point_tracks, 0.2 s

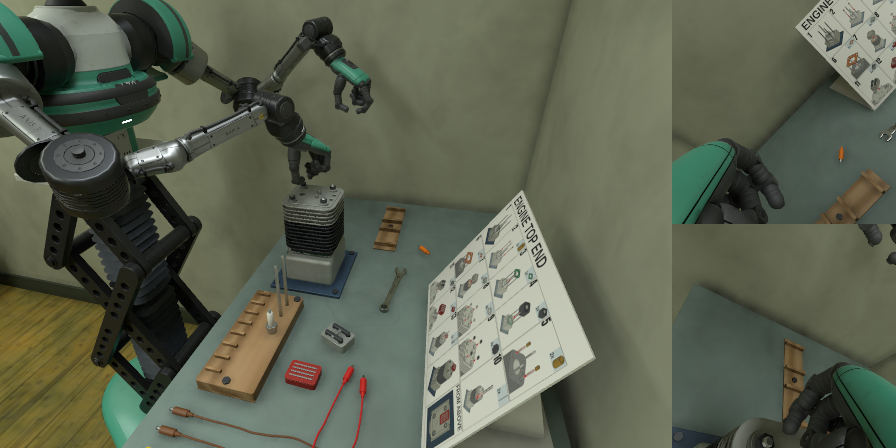R -67 -97 898, 1 87 49, 57 -41 71, 7, tips 17 32 107, 18 63 108, 7 44 74, -10 41 66, -21 39 60. L 43 -284 999, 1 87 50, -89 -22 40, 10, tips 18 -29 106, 17 -64 108, 7 -44 74, -10 -40 66, -22 -39 59. Base. Camera 582, -1 -87 -49
0: (303.5, 130.6, 0.840)
1: (302.5, 183.4, 0.889)
2: (309.7, 179.7, 0.908)
3: (0.017, 0.032, 0.107)
4: (0.018, 0.063, 0.108)
5: (0.007, 0.044, 0.074)
6: (-0.010, 0.041, 0.066)
7: (-0.021, 0.039, 0.060)
10: (352.3, 63.6, 0.940)
11: (346.5, 112.7, 1.005)
12: (357.0, 113.9, 0.994)
13: (0.018, -0.029, 0.106)
14: (0.017, -0.064, 0.108)
15: (0.007, -0.044, 0.074)
16: (-0.010, -0.040, 0.066)
17: (-0.022, -0.039, 0.059)
base: (0.000, 0.000, 0.000)

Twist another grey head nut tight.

0: (301.3, 133.4, 0.847)
1: (300.8, 185.7, 0.896)
2: (307.4, 181.6, 0.916)
3: (0.017, 0.032, 0.106)
7: (-0.022, 0.039, 0.059)
15: (0.006, -0.044, 0.074)
17: (-0.021, -0.039, 0.059)
